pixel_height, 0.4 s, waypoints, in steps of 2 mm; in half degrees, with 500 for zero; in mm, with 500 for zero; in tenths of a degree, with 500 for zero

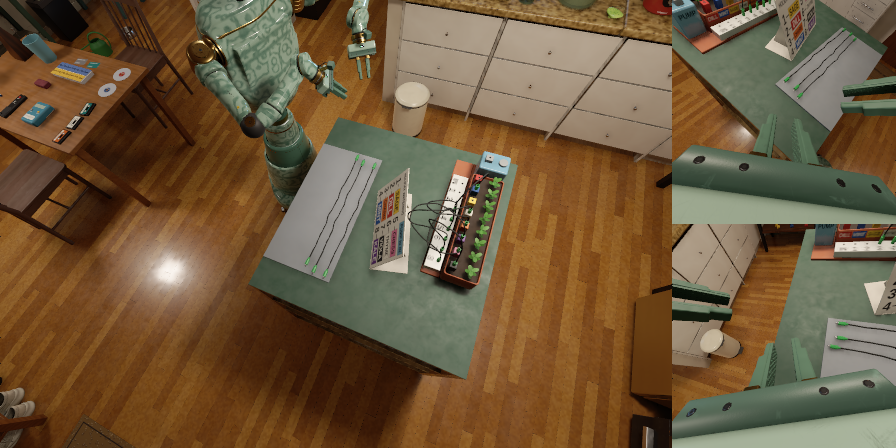R -50 943 1032, 71 70 0, 0 1 -100, 22. L 39 936 1117, 11 70 -70, -99 0 -15, 22. Base. Camera 2093, -8 90 42, 100 9 0

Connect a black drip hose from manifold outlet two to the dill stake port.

R342093575500500500500 L363075579500500500500 B515430532
